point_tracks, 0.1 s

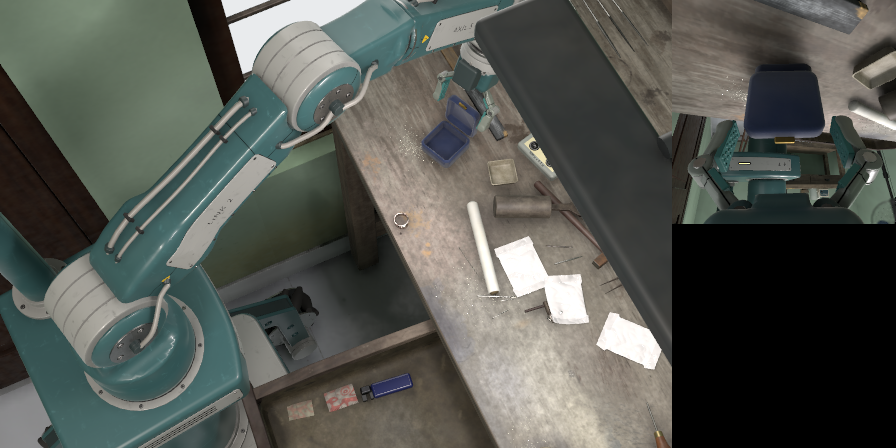R 182 -163 1427, -24 67 70, 74 59 -32, 70. Camera 1312, -7 -41 -91
0: (486.8, 47.2, 1.343)
1: (435.1, 95.6, 1.442)
2: (482.6, 129.6, 1.413)

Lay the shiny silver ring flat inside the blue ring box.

0: (467.4, 60.9, 1.322)
1: (419.8, 109.4, 1.424)
2: (472.3, 139.0, 1.401)
